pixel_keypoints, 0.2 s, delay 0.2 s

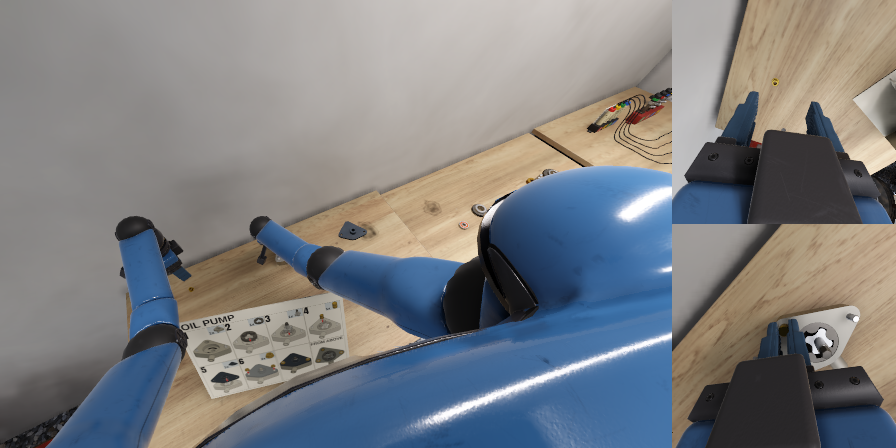R -223 79 999, 3 30 95, 100 6 -5, 13. L -503 145 817, 0 57 82, 70 59 -41, 62. Base. Head -28 55. Camera 910, 0 -57 -82

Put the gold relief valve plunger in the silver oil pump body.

R435517501437528501449529500 L323538501 B500500500 E501500
